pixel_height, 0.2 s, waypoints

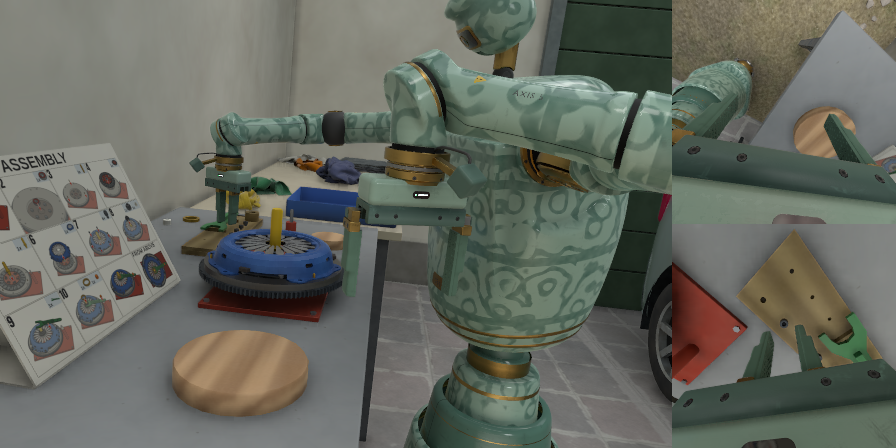R -241 306 1271, 1 100 -1, -82 1 58, 29. L 91 196 571, 0 100 -1, -97 -1 -25, 110. Base. Camera 386, 2 23 97, 100 -9 0

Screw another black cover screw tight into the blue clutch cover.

R225221071500499502500 L400283190 B500500500
